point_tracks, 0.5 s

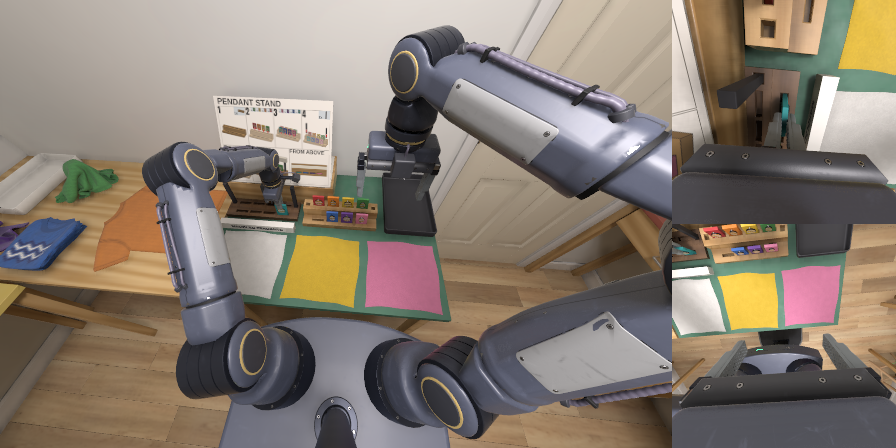R 110 -66 458, 0 57 82, 100 7 -5, 110. L -221 -75 885, 1 57 82, -9 82 -57, 7. Base. Head 5 55. Camera 759, 0 -57 -82
0: (403.4, 138.7, 0.359)
1: (356.9, 188.5, 0.461)
2: (421.1, 192.6, 0.454)
10: (271.8, 181.9, 0.786)
11: (278.2, 206.5, 0.877)
12: (279.8, 201.3, 0.892)
base: (0.000, 0.000, 0.000)
head: (0.089, 0.959)

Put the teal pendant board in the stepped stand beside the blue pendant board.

0: (403.5, 138.8, 0.359)
1: (357.0, 188.5, 0.461)
2: (421.1, 192.7, 0.454)
10: (268.4, 171.0, 0.745)
11: (275.6, 197.8, 0.837)
12: (277.1, 192.9, 0.851)
head: (0.089, 0.958)
